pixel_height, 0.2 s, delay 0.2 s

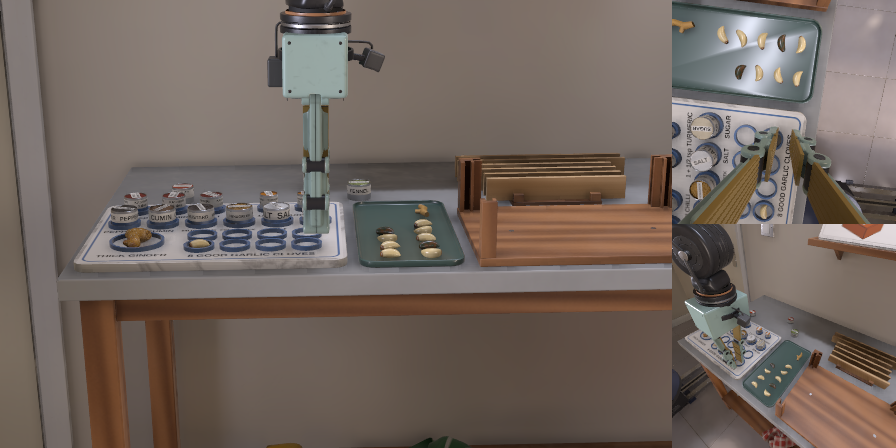R -31 407 1388, -2 100 0, 0 0 -100, 20. Camera 472, 0 29 96, 100 1 0

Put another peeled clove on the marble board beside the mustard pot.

R379216061500505498500
